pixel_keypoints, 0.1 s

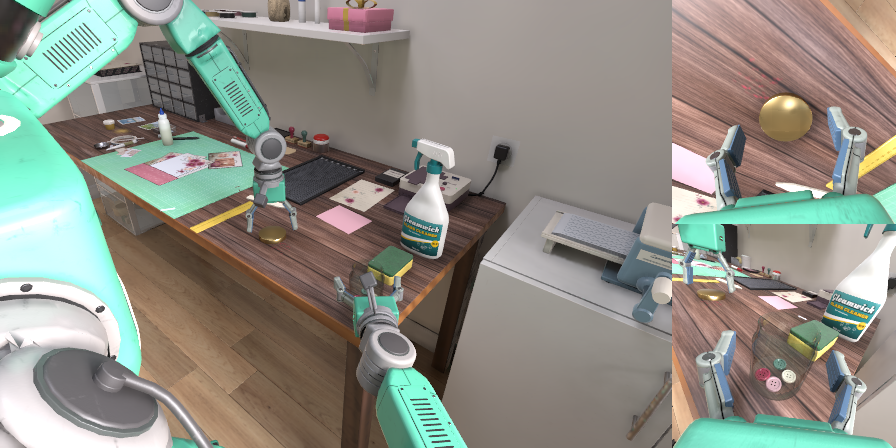R 62 115 762, -5 -41 91, 100 0 5, 101. L -158 8 954, -2 85 52, -99 5 -12, 94. Base. Camera 540, 3 -85 -52

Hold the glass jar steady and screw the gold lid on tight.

R538639504 L433446510413512510459508510 B500500500
